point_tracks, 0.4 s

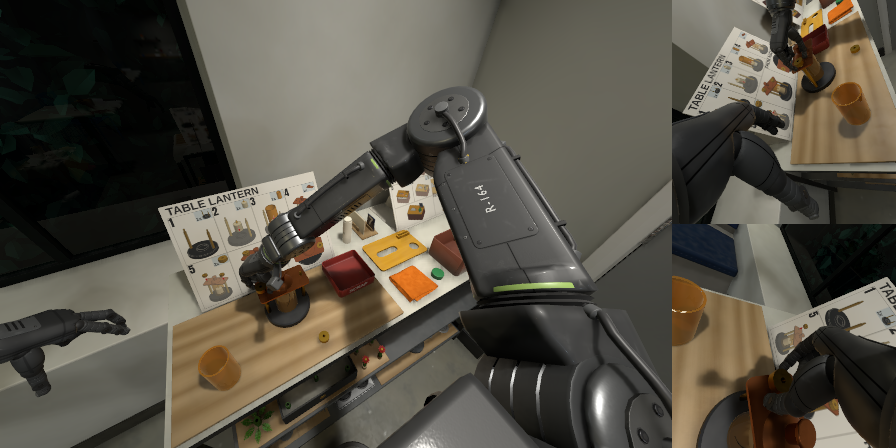R -177 151 528, 0 77 63, -98 -14 17, 18, tips 12 18 105, 12 61 106, 5 36 61, -8 34 54, -18 33 48. L -393 206 351, 0 77 64, -49 56 -67, 81, tips 13 11 103, 20 -89 104, 5 -90 105, -9 -34 55, -18 -33 50. Base. Camera 591, 0 -77 -64
0: (246.9, 251.7, 0.451)
1: (267.3, 288.5, 0.524)
2: (252.5, 285.5, 0.531)
3: (0.012, 0.018, 0.105)
4: (0.012, 0.061, 0.106)
5: (0.005, 0.036, 0.061)
6: (-0.008, 0.034, 0.054)
7: (-0.018, 0.033, 0.048)
10: (14.9, 316.1, 0.275)
11: (40.9, 388.4, 0.318)
12: (121.0, 326.7, 0.385)
13: (0.013, 0.011, 0.103)
14: (0.020, -0.089, 0.104)
15: (0.005, -0.090, 0.105)
16: (-0.009, -0.034, 0.055)
17: (-0.018, -0.033, 0.050)
base: (0.000, 0.000, 0.000)

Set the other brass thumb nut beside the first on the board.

0: (247.6, 250.3, 0.453)
1: (263.3, 291.2, 0.518)
2: (256.6, 280.3, 0.541)
3: (0.013, 0.018, 0.105)
5: (0.005, 0.037, 0.062)
6: (-0.008, 0.034, 0.056)
7: (-0.018, 0.032, 0.050)
10: (17.0, 315.1, 0.276)
11: (42.5, 387.3, 0.319)
12: (122.1, 326.0, 0.386)
13: (0.013, 0.010, 0.103)
